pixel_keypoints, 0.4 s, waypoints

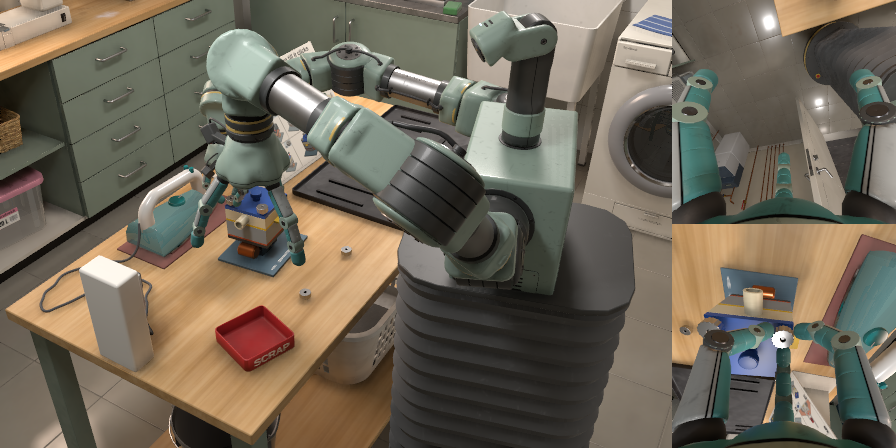R -236 -61 1666, 0 82 57, -66 -43 61, 26, tips 0 -21 146, 17 11 146, -19 10 146. L -106 8 1013, 1 82 57, 28 -55 79, 142, tips 0 82 147, 71 -41 147, -71 -41 147. Base. Camera 1060, 0 -82 -57

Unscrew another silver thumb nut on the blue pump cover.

R390389500394468495396449504t500499500i503501501m499501500 L416393500442461500399558500 B500500500
